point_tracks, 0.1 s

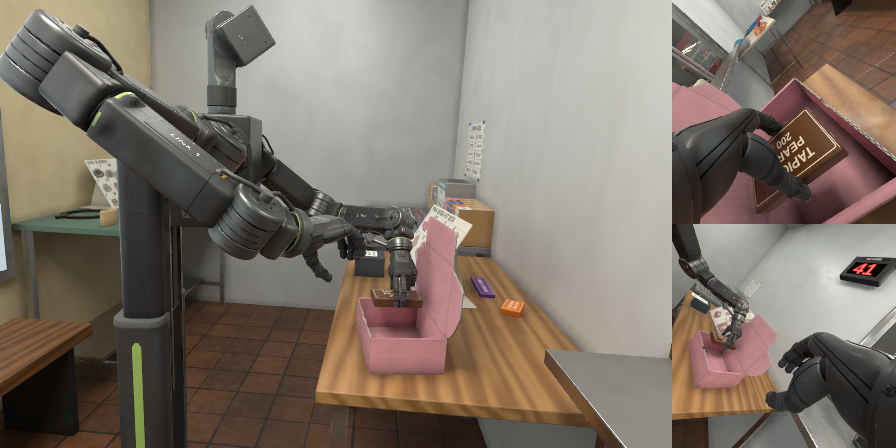R 0 61 693, 34 74 59, 56 -66 50, 36, tips 12 15 104, 17 63 105, 3 63 105, -10 64 102, -23 65 92. L 152 184 1157, -4 98 19, -6 -19 98, 72, tips 12 4 105, 20 -82 106, 5 -80 106, -9 -36 47, -18 -36 43. Base. Camera 503, 4 -98 -19
0: (305.5, 202.8, 0.623)
1: (324.8, 276.0, 0.679)
2: (345.2, 250.4, 0.707)
3: (0.012, 0.015, 0.104)
4: (0.017, 0.063, 0.105)
5: (0.003, 0.063, 0.105)
6: (-0.010, 0.064, 0.102)
7: (-0.023, 0.065, 0.092)
10: (398.0, 249.8, 1.135)
11: (391.5, 289.7, 1.202)
12: (398.4, 302.2, 1.112)
13: (0.012, 0.004, 0.105)
14: (0.020, -0.082, 0.106)
15: (0.005, -0.080, 0.106)
16: (-0.009, -0.036, 0.047)
17: (-0.018, -0.036, 0.043)
base: (0.000, 0.000, 0.000)

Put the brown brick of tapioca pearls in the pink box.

0: (305.3, 202.6, 0.623)
1: (324.5, 276.0, 0.679)
2: (345.1, 250.2, 0.708)
4: (0.017, 0.064, 0.105)
10: (396.4, 268.0, 1.144)
11: (390.6, 307.6, 1.204)
12: (396.2, 319.2, 1.128)
13: (0.013, -0.012, 0.107)
14: (0.020, -0.075, 0.107)
15: (0.005, -0.070, 0.104)
17: (-0.018, -0.035, 0.043)
